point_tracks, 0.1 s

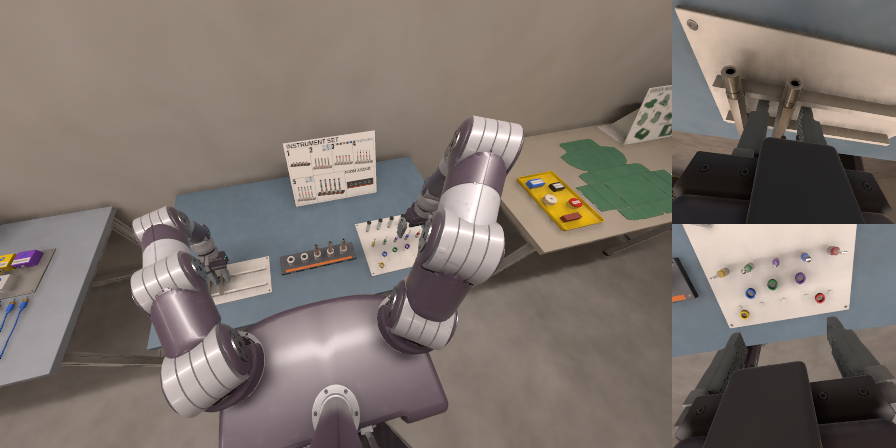R 281 24 816, 0 55 84, 97 -20 13, 94. L -451 222 886, 10 83 54, 97 -19 12, 34. Base. Camera 888, 0 -54 -84
0: (423.1, 210.0, 0.716)
1: (397.6, 232.8, 0.809)
2: (426.5, 226.4, 0.824)
10: (208.9, 256.3, 0.821)
11: (228.2, 277.6, 0.890)
12: (214.0, 280.7, 0.883)
base: (0.000, 0.000, 0.000)

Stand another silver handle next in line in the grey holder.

0: (423.1, 209.9, 0.716)
1: (397.6, 232.8, 0.809)
2: (426.5, 226.4, 0.824)
10: (208.9, 256.3, 0.821)
11: (223.7, 278.6, 0.888)
12: (218.4, 279.7, 0.885)
